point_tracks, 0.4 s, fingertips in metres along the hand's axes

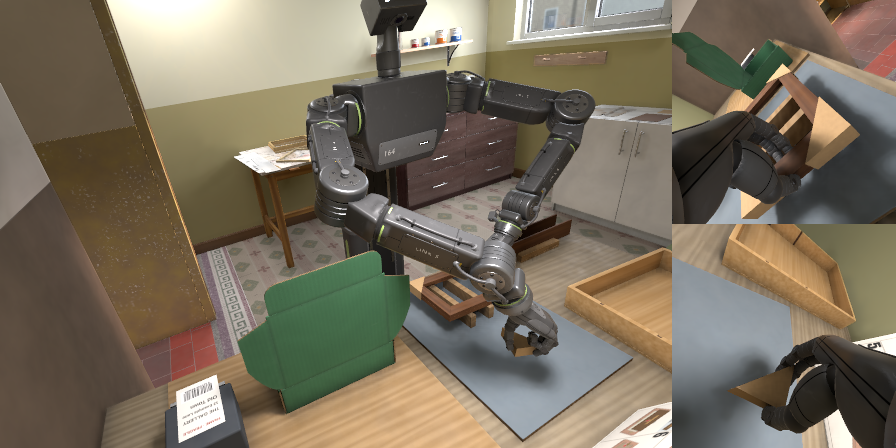R 354 231 664, -2 90 44, 99 7 -9, 33, tips 13 16 104, 20 63 105, 5 59 105, -8 35 51, -18 33 47. L 389 136 918, 8 95 31, 89 -21 41, 18, tips 12 -25 104, 20 -55 105, 5 -56 105, -9 -36 47, -18 -35 43. Base. Camera 1442, -13 -89 -43
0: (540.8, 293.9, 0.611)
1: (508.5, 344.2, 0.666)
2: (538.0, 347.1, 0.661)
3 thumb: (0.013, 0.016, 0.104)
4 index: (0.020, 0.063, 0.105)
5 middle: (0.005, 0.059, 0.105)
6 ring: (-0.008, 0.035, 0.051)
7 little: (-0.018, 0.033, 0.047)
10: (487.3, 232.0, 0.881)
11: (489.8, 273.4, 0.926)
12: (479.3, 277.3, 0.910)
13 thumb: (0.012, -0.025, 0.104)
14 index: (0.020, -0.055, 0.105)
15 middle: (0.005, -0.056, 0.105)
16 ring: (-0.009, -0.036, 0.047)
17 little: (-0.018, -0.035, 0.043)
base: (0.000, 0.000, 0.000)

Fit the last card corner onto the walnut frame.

0: (514.0, 267.5, 0.658)
1: (488.6, 321.9, 0.695)
2: (507.2, 323.1, 0.698)
3 thumb: (0.013, 0.019, 0.104)
4 index: (0.020, 0.062, 0.105)
10: (496.5, 229.0, 0.893)
11: (497.1, 270.6, 0.936)
12: (490.7, 273.0, 0.926)
13 thumb: (0.014, -0.048, 0.095)
14 index: (0.018, -0.042, 0.101)
15 middle: (0.004, -0.043, 0.100)
16 ring: (-0.009, -0.035, 0.047)
17 little: (-0.018, -0.034, 0.043)
